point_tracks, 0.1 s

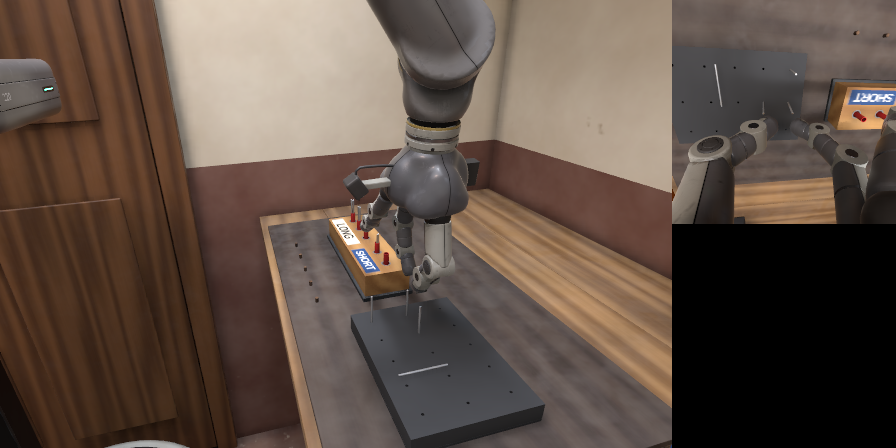R 108 61 537, 0 86 51, -25 -49 83, 13, tips 0 -19 176, 30 119 162, 0 18 178, -30 124 157. Camera 397, -3 -92 -40
0: (424.0, 188.2, 0.476)
1: (419.4, 275.3, 0.523)
2: (409.1, 260.9, 0.551)
3: (0.000, -0.019, 0.176)
4: (0.030, 0.119, 0.162)
5: (0.000, 0.018, 0.178)
6: (-0.030, 0.124, 0.157)

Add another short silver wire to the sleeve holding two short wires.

0: (429.6, 204.9, 0.465)
1: (424.6, 292.6, 0.511)
2: (413.9, 277.1, 0.539)
4: (0.030, 0.122, 0.159)
